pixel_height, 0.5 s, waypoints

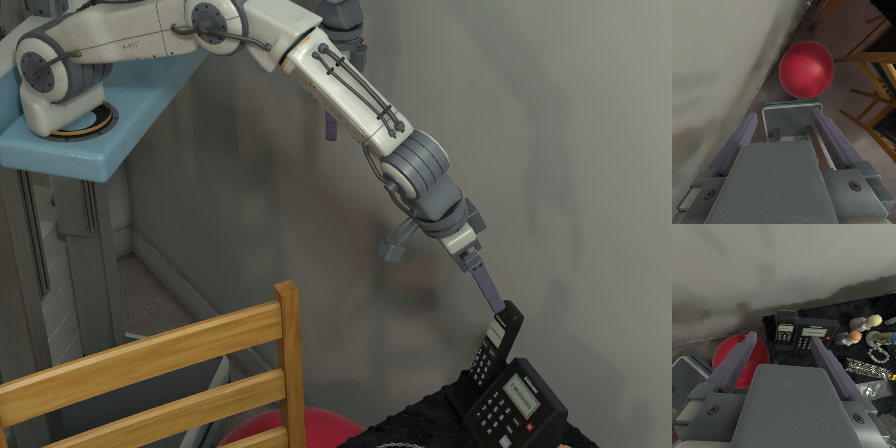R 219 853 1065, 44 88 18, 36 1 -93, 80. L 26 824 1448, 0 100 0, -24 0 -97, 80. Camera 1085, 2 58 81, 100 -3 0

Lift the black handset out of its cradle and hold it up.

R495299203500497497500 L337119262
